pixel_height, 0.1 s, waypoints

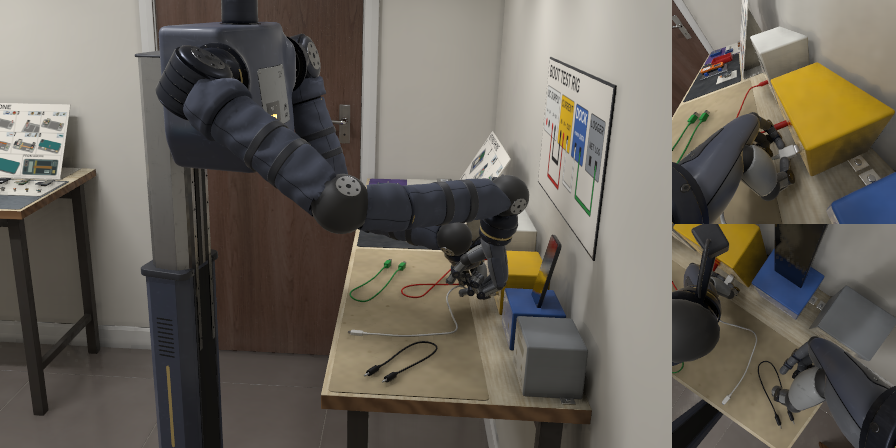R 240 533 1285, -70 66 27, 70 71 8, 10, tips 15 29 124, 15 65 125, 6 44 74, -10 40 66, -21 39 60. L 351 655 1520, 39 92 -2, -11 2 -99, 5, tips 17 -33 106, 18 -60 108, 7 -45 63, -10 -42 56, -22 -41 51. Base. Camera 685, 0 30 95, 100 -1 0

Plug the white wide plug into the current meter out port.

R458284152500500500501t501500500i500501500m500500500r500500500l500500498 L488295030500500499495t502487493i502514492m500500501r500500500l501501500 B500500499
